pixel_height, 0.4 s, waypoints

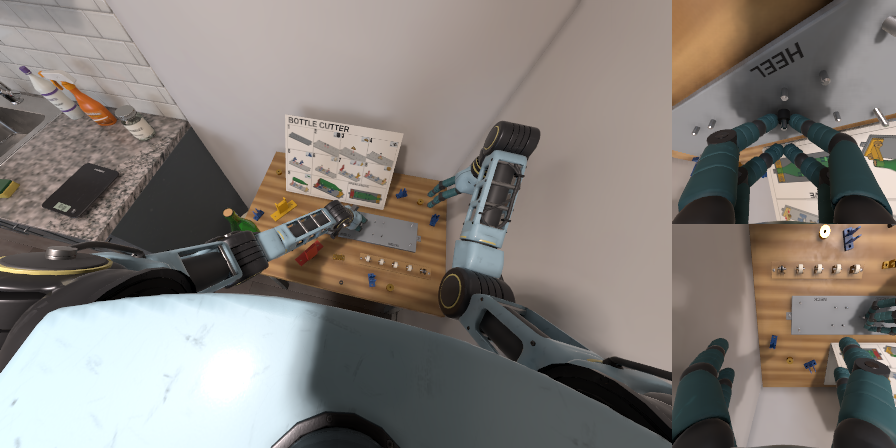R 334 537 333, 0 100 0, -98 0 22, 112, tips 19 -66 131, 19 66 131, -19 66 131, -19 -66 131. L 79 767 404, 35 85 39, -73 -1 68, 10, tips 18 12 131, 19 -14 131, -19 -7 130, -19 7 130. Base. Camera 804, 0 90 45, 100 0 0

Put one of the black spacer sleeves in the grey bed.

R454202267 L355218036500500500521t500512500i500489500m500487501r500512501
